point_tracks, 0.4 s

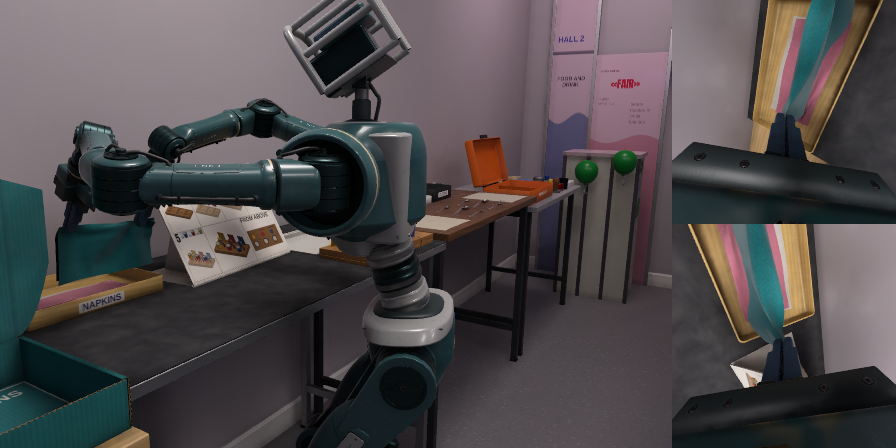R -457 -10 1359, -42 80 43, -73 -58 36, 2. L -554 3 1212, -42 80 43, 72 58 -37, 2. Base. Camera 1263, 0 -98 -19
0: (154.1, 176.0, 1.307)
1: (142.5, 221.6, 1.355)
2: (136.7, 216.2, 1.363)
10: (82.7, 176.5, 1.160)
11: (72.4, 227.4, 1.208)
12: (66.6, 221.4, 1.216)
base: (0.000, 0.000, 0.000)

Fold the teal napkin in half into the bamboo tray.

0: (138.9, 177.6, 1.321)
1: (125.6, 220.9, 1.371)
2: (120.7, 215.7, 1.378)
10: (66.4, 178.7, 1.173)
11: (54.7, 226.7, 1.225)
12: (49.7, 220.8, 1.232)
